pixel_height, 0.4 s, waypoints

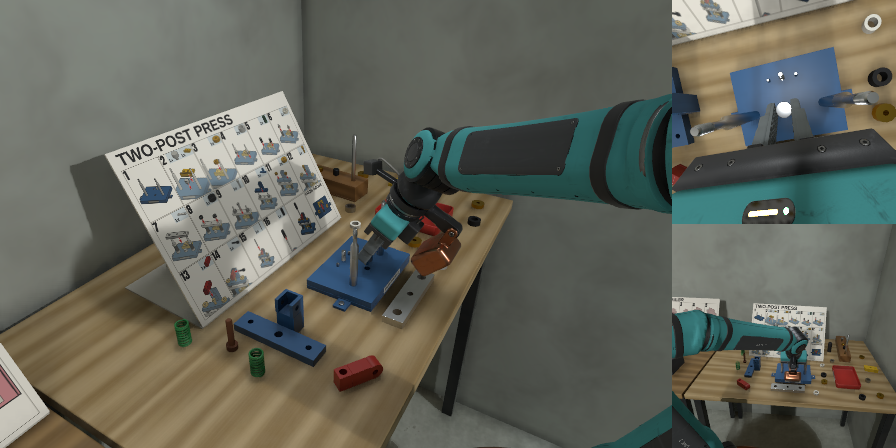R 63 471 702, -41 88 23, 49 0 87, 20. Camera 530, 1 51 86, 100 -1 0

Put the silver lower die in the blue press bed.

R367253054500501500480
